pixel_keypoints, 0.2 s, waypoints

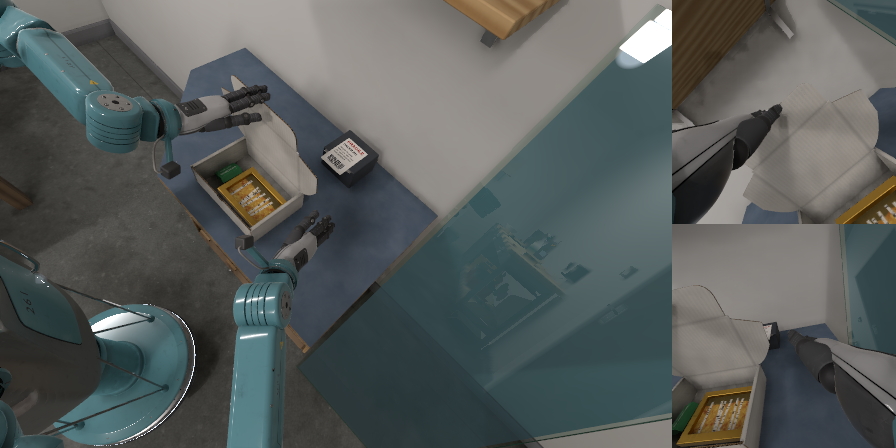R -111 15 640, -49 -33 81, 87 -26 42, 29, tips 52 105 74, 26 143 97, 5 153 102. L -211 -186 635, 17 14 98, -70 71 1, 32, tips 56 -104 74, 27 -147 92, 5 -155 99. Base. Camera 735, 16 -44 -88

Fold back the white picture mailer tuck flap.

R470543503435514501459504505t503499500i500500500m500500500 L360351544393391538404371531t500501500i500503505m500502503 B500500500
